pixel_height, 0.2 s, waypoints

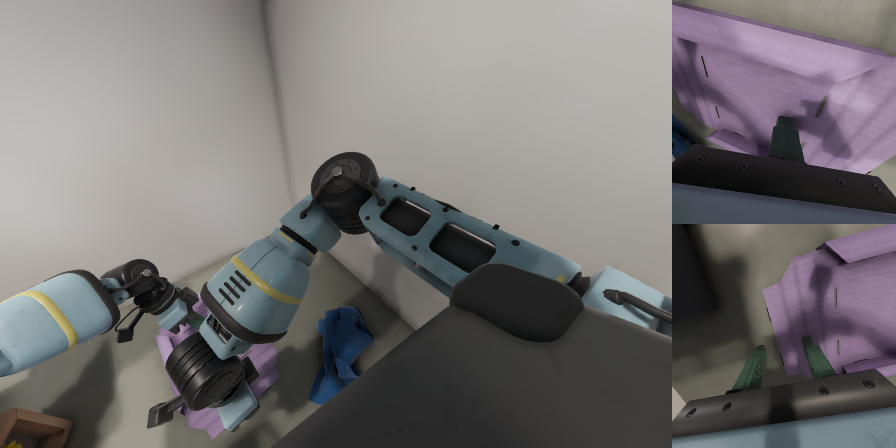R -184 547 115, -4 100 5, -68 -6 73, 50. L -332 569 266, 40 92 -2, -62 29 73, 0. Base. Camera 585, 0 65 76, 100 0 0

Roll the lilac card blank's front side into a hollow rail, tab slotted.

R242395036500500500500 L208329000500500500501 B500500500
